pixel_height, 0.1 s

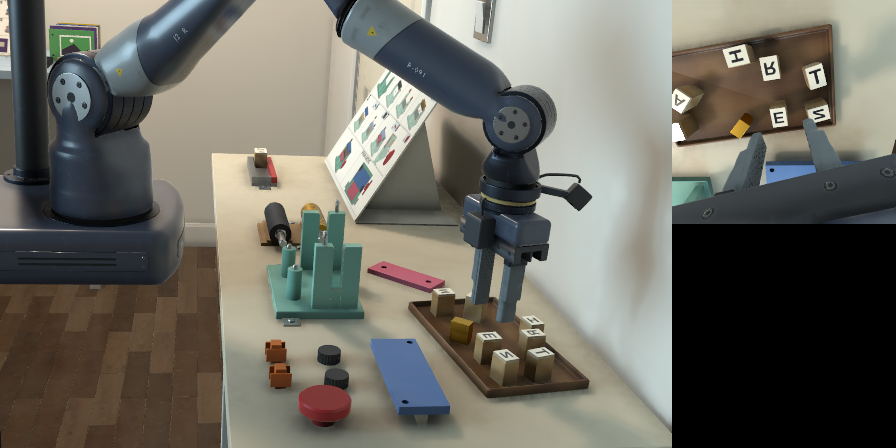R 217 404 950, 0 100 1, 42 1 -91, 43. Base. Camera 490, 2 32 95, 100 -7 0

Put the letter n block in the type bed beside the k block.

R507323074499500500500
